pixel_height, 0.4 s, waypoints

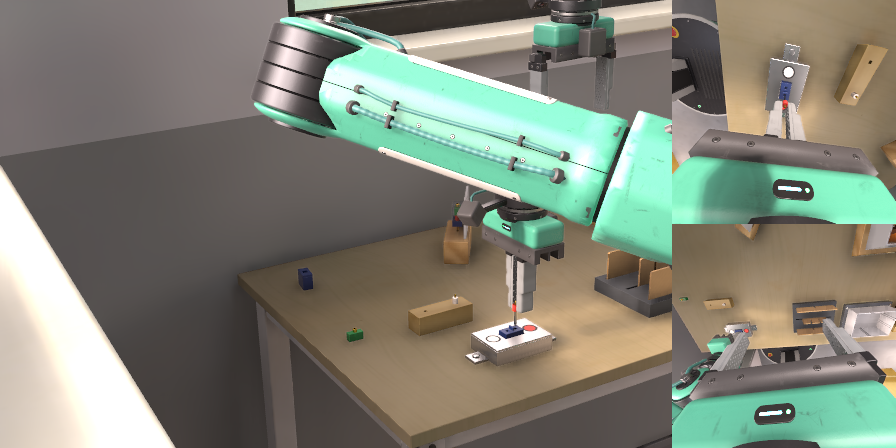R 317 321 1309, 0 100 0, 85 0 53, 110. L 215 530 1126, 0 100 0, -45 0 89, 7. Camera 597, -2 34 94, 100 5 0

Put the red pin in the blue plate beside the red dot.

R571106276500500500500 L520304060500500500498
